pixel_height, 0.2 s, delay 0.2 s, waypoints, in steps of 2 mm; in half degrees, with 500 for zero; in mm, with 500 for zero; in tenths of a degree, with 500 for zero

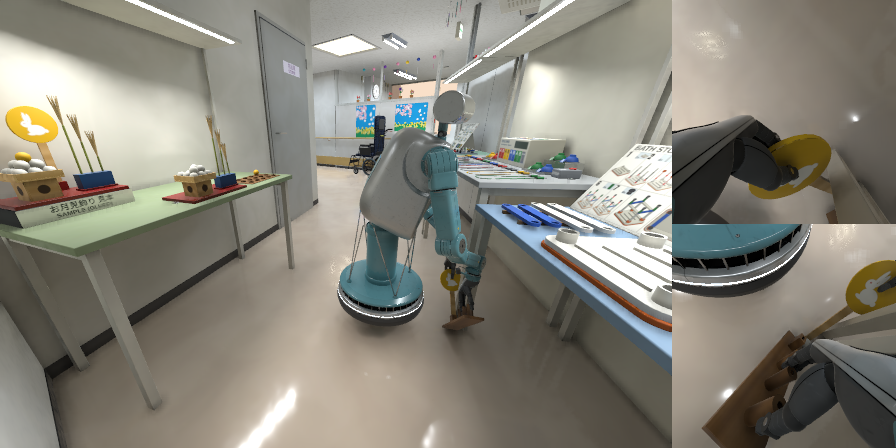R 598 782 907, -9 71 -70, 3 71 71, 78, tips 15 4 125, 21 97 127, 4 96 126. L 674 832 1230, -9 73 -67, 2 -68 -74, 3, tips 16 -38 124, 22 -56 125, 4 -57 125. Base. Camera 1036, -1 37 93, 100 1 0

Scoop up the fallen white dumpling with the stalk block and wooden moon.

R466307127500501499485t500515500i498494501m501491499 L451276102500499499497t503480492i498513495m501506497 B499500500
